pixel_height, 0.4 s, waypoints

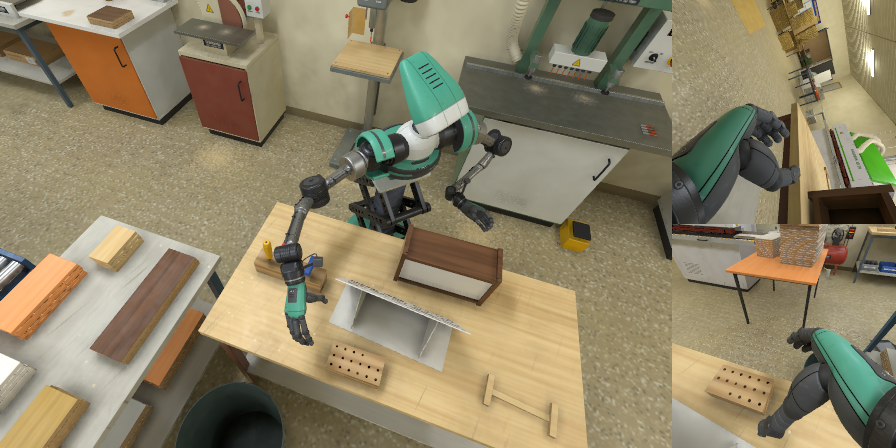R -24 966 372, 55 81 -19, -32 -1 -95, 96, tips 15 -19 119, 21 112 120, 4 113 122, -13 114 117, -28 111 98. L 684 1169 898, -1 -17 -98, -96 -27 5, 44, tips 15 -17 124, 21 -76 125, 4 -76 125, -12 -77 121, -27 -79 109. Base. Camera 1209, 2 80 60, 100 -3 0

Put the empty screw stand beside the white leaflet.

R315295320500494500500t500499500i500501500m500500500r500501500 L483223040500500499501t501499500i500498500r500500500l500500500 B500500500
